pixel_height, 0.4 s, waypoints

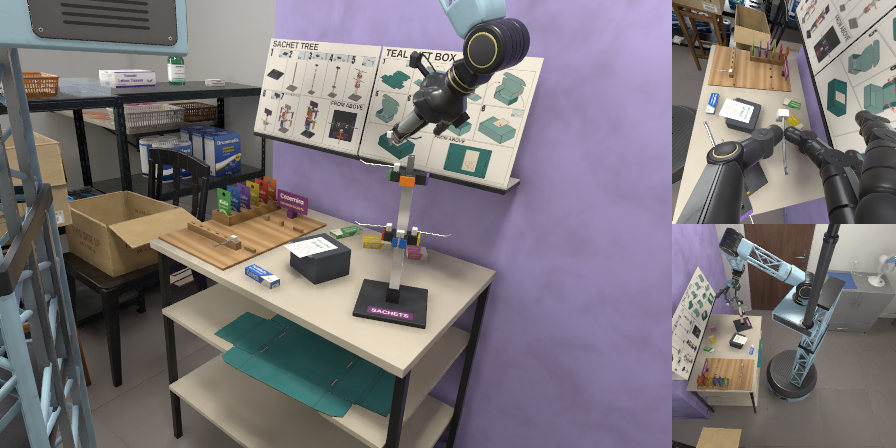R 163 172 980, -38 67 64, 69 -26 68, 0, tips 0 -13 176, 30 100 173, 0 10 179, -30 100 174. Base. Camera 552, 3 37 93, 100 -7 0

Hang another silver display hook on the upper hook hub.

R448149366500450499500t500505498i500500500m500491497r500500500 B500500500
